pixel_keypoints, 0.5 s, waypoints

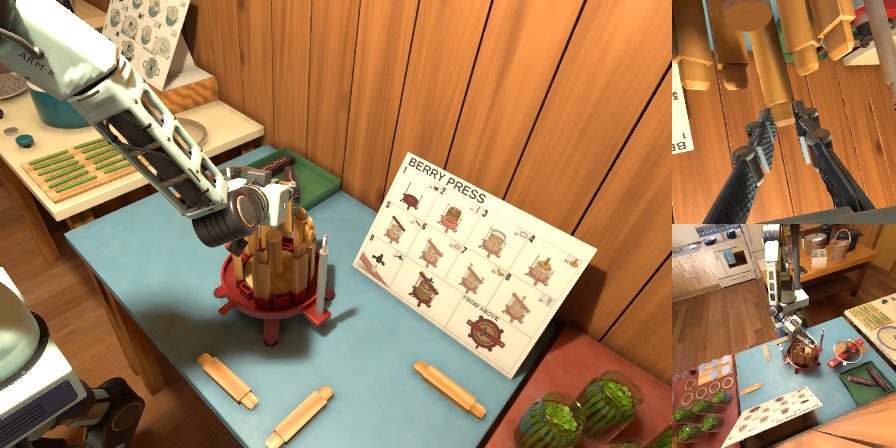R -107 -72 879, 16 -23 96, -98 -16 13, 22. Base. Camera 787, 7 -75 -66

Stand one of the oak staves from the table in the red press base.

R427472505453456505439452503
